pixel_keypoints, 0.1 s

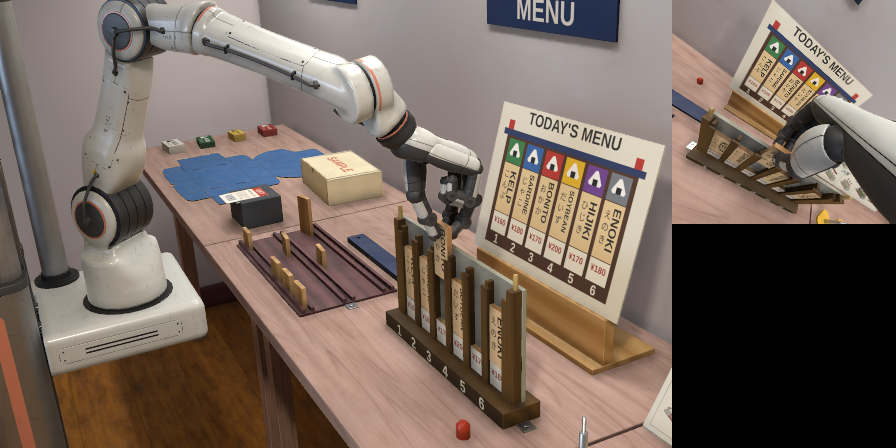R 176 5 1320, 11 93 36, 91 -24 34, 5, tips 21 53 176, 33 79 178, 9 79 178, -14 60 80, -31 60 73. Base. Camera 732, -8 -93 -36

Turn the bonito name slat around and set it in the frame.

R600407503599512503610508502t500504499i500498499m500498499r500500500l501500500 B500500500
